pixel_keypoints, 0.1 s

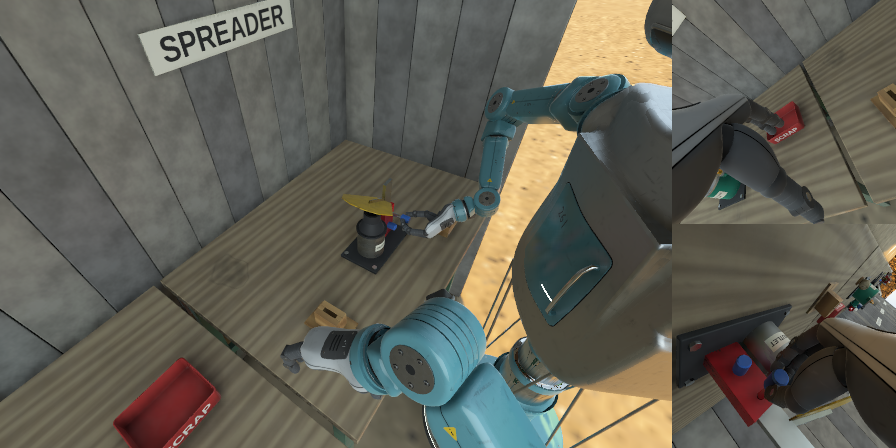R 217 -14 979, -77 -25 59, -50 81 -31, 14, tips 16 32 124, 24 61 125, 7 60 126. L 0 211 450, 4 72 69, 92 24 -30, 96, tips 15 12 123, 21 -106 124, 4 -106 125. Base. Camera 784, -4 -72 -69

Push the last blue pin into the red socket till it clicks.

R605505504568486501566494506t501511497i499495498m499493497 L494661500 B500500500
